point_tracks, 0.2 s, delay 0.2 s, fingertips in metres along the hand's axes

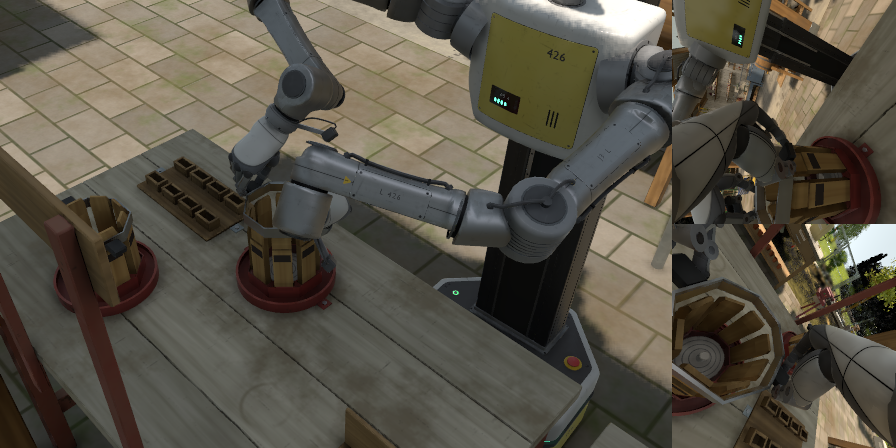R -165 -74 1384, -22 51 83, -69 52 -50, 11, tips 15 31 134, 16 69 135, 7 48 67, -11 47 60. L -39 10 1290, -36 35 87, -70 52 -50, 11, tips 16 -32 134, 20 -70 136, 7 -49 68, -11 -46 60. Base. Camera 1048, 1 -75 -66
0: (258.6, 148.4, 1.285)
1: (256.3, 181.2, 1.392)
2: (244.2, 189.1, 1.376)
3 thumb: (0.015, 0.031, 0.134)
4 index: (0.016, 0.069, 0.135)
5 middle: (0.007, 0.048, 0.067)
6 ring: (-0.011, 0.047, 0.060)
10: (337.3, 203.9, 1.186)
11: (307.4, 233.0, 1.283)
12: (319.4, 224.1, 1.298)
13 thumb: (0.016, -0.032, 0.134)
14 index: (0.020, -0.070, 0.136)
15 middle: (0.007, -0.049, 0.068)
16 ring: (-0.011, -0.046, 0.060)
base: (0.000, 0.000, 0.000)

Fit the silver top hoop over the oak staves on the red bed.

0: (258.8, 152.5, 1.291)
1: (254.3, 186.3, 1.396)
2: (246.6, 191.3, 1.386)
3 thumb: (0.025, 0.062, 0.122)
4 index: (0.020, 0.044, 0.126)
5 middle: (0.007, 0.048, 0.068)
6 ring: (-0.011, 0.046, 0.060)
10: (337.9, 208.4, 1.193)
11: (310.5, 235.7, 1.292)
12: (318.3, 229.9, 1.302)
13 thumb: (0.026, -0.058, 0.124)
14 index: (0.021, -0.043, 0.124)
